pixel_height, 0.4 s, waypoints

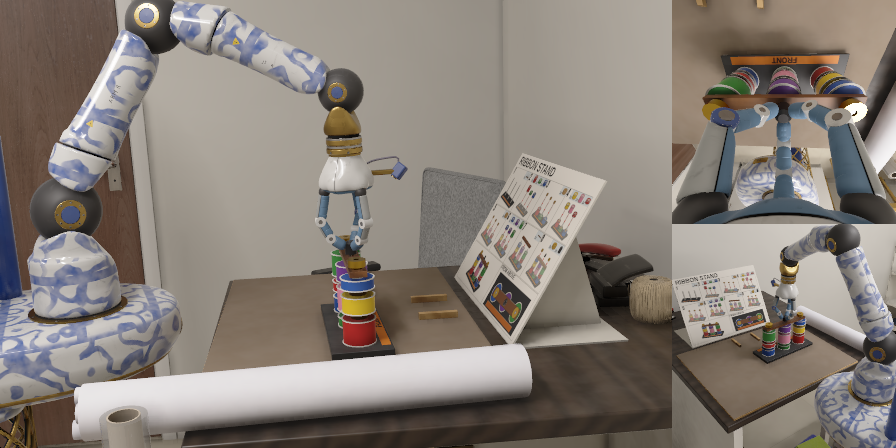R 10 280 1227, 1 100 2, -43 2 -90, 14, tips 0 -16 144, 12 7 144, -13 7 144. Base. Camera 449, -1 20 98, 100 5 0

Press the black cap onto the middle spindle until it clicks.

R349243167500500500486t500520488i475487482m523486483 B500500500
